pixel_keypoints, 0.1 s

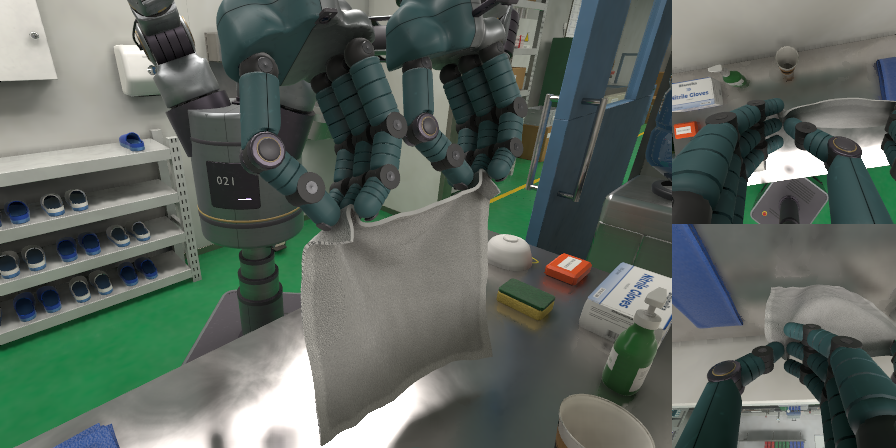R -1 -24 403, 24 97 6, 82 -24 52, 2, tips 0 -14 230, 37 12 233, 0 16 235, -37 12 233. L 177 -76 518, 24 97 6, -85 24 -46, 2, tips 0 14 229, 37 -12 233, 0 -16 234, -37 -13 233. Camera 493, 1 -91 -42

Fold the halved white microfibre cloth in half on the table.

R466330548486494547499488540t500504498i500500500m500495498r500500500 L602312538617440538625436533t500499500i500500500m500502499r500499500
